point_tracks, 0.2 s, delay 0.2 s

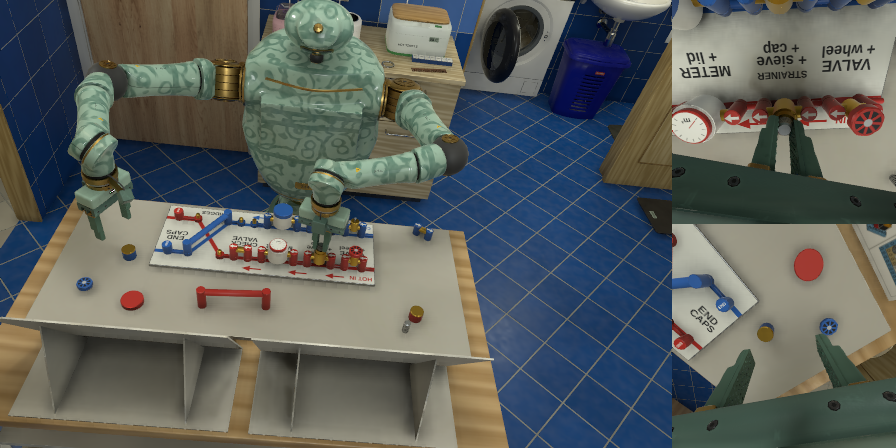R -495 -1 1201, -10 72 69, -44 59 -68, 69. L -37 51 1326, -10 73 68, 95 27 -15, 14. Base. Camera 1045, 11 -72 -68
0: (101.4, 180.7, 1.118)
1: (126.3, 211.2, 1.231)
2: (97.3, 234.6, 1.171)
10: (324.1, 207.3, 1.244)
11: (326.4, 245.7, 1.323)
12: (313.2, 241.8, 1.329)
base: (0.000, 0.000, 0.000)

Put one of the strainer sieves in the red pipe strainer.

0: (101.3, 180.8, 1.118)
1: (126.3, 211.2, 1.231)
2: (97.3, 234.7, 1.171)
10: (324.0, 207.6, 1.244)
11: (329.3, 246.9, 1.322)
12: (310.2, 241.4, 1.329)
